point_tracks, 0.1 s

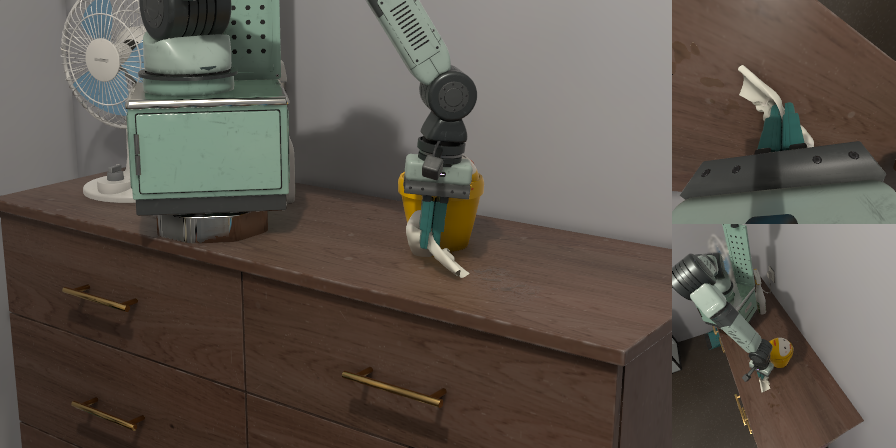R 140 23 1658, -9 95 30, -100 -9 0, 6. Camera 511, -1 -96 -27
0: (438.4, 160.5, 1.622)
1: (437.5, 238.9, 1.658)
2: (420.3, 237.3, 1.658)

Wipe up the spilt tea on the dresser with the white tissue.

0: (449.3, 165.0, 1.626)
1: (450.8, 243.8, 1.657)
2: (436.4, 243.1, 1.658)
